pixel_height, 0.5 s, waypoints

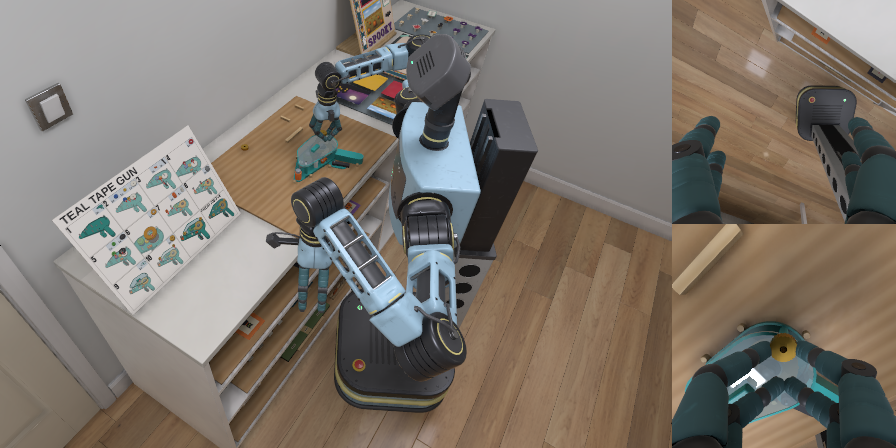R 21 995 1284, 0 100 -1, 94 0 35, 17, tips 18 -17 131, 19 17 131, -19 7 127, -19 -7 128. L 1 790 553, 0 100 0, 4 0 100, 112, tips 19 66 131, 19 -66 131, -19 -66 131, -19 66 131. Base. Camera 1064, 4 75 66, 100 -6 0

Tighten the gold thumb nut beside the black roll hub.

R318133069501648499485t500510497i500487495m500497500r500501499 L314277274500500500500 B500500500
